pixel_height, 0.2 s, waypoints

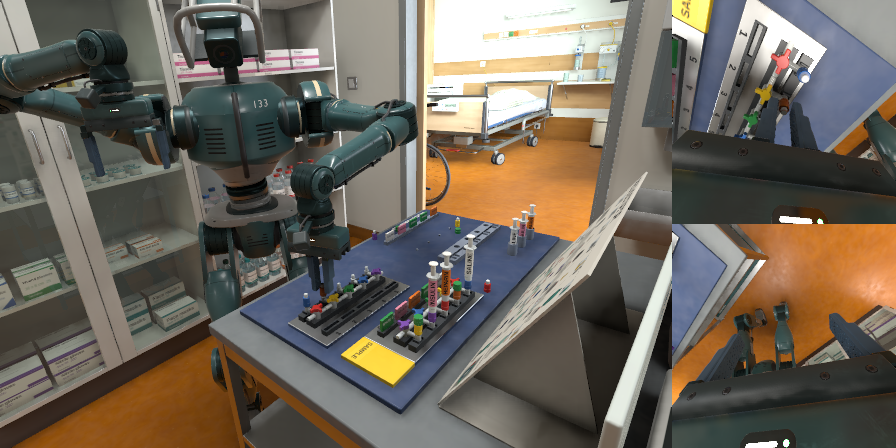R -405 153 755, 0 100 0, -97 0 -23, 110. L -54 395 674, 0 100 0, -88 0 47, 19. Base. Camera 465, -3 37 93, 100 7 0

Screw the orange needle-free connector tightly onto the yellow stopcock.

R132165312 L322284071500438500500 B501500500
